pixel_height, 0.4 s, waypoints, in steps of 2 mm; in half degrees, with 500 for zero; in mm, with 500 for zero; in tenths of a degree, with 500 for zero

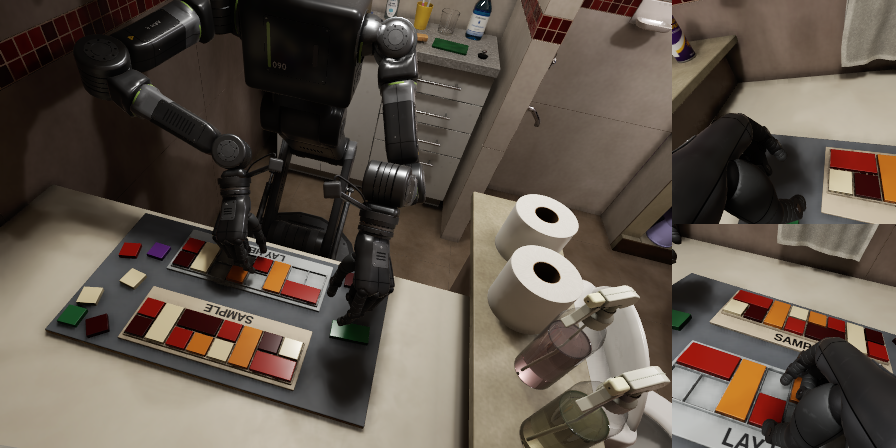R -94 663 518, 40 91 -13, -30 0 -96, 26, tips 15 18 125, 15 75 126, 6 44 74, -9 40 66, -22 40 59. L 68 578 363, -41 90 -12, -29 0 96, 26, tips 15 -19 124, 15 -76 125, 6 -44 74, -10 -41 66, -21 -39 60. Base. Camera 1515, 8 72 69, 99 -11 0

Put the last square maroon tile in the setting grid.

R184275435500544500501t500500500i500499500m499500500r500500500l500500500 L355281453500525500501t500500500i500500500m500500500r500500500l500500500 B500500500
